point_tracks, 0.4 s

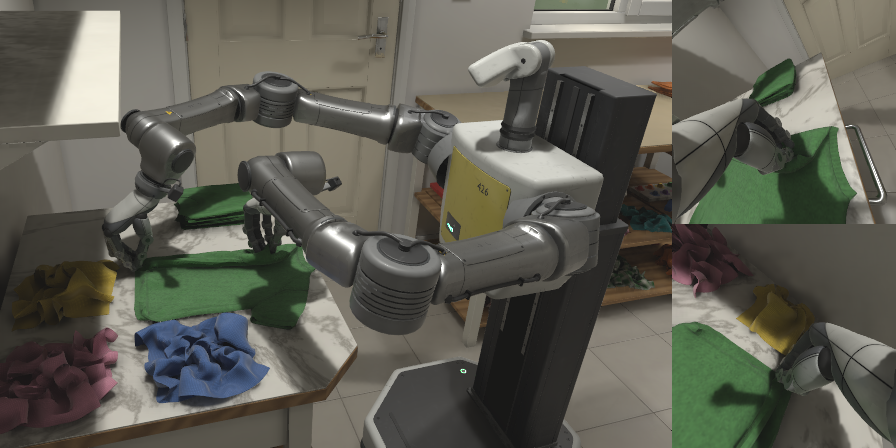R -381 73 1129, 9 85 53, -95 23 -22, 0, tips 19 52 131, 19 61 136, 6 55 133, -11 53 131. L -132 45 1177, -5 87 49, 66 40 -64, 0, tips 18 -47 132, 26 -61 135, 7 -61 135, -11 -56 132. Base. Camera 1457, 5 -87 -49
0: (119.9, 207.4, 1.066)
1: (142.6, 259.6, 1.132)
2: (132.0, 262.1, 1.127)
3: (0.019, 0.052, 0.131)
4: (0.019, 0.061, 0.136)
5: (0.006, 0.055, 0.133)
6: (-0.011, 0.053, 0.131)
10: (269.3, 191.9, 1.119)
11: (272.4, 247.6, 1.171)
12: (266.6, 243.4, 1.184)
13: (0.018, -0.047, 0.132)
14: (0.026, -0.061, 0.135)
15: (0.007, -0.061, 0.135)
16: (-0.011, -0.056, 0.132)
base: (0.000, 0.000, 0.000)

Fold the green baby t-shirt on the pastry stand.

0: (119.8, 207.4, 1.066)
1: (142.6, 259.6, 1.131)
2: (132.0, 262.2, 1.127)
3: (0.021, 0.073, 0.120)
4: (0.021, 0.039, 0.127)
5: (0.006, 0.051, 0.131)
10: (269.9, 198.8, 1.110)
11: (273.1, 254.6, 1.162)
12: (267.1, 250.3, 1.175)
13: (0.021, -0.072, 0.119)
14: (0.022, -0.043, 0.127)
15: (0.006, -0.052, 0.131)
16: (-0.011, -0.057, 0.131)
